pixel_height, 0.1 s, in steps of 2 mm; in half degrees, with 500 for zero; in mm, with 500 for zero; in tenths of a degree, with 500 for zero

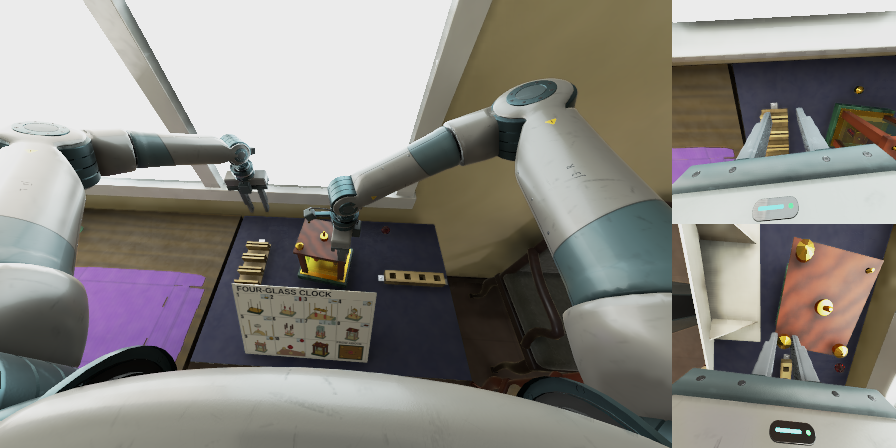R 20 625 337, 0 100 0, 15 0 99, 25. L -290 658 546, 0 100 -1, 100 0 4, 46. Base. Camera 1635, 0 81 58, 100 0 0

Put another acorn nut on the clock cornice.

R341252503500500500490 L258207488 B500500500
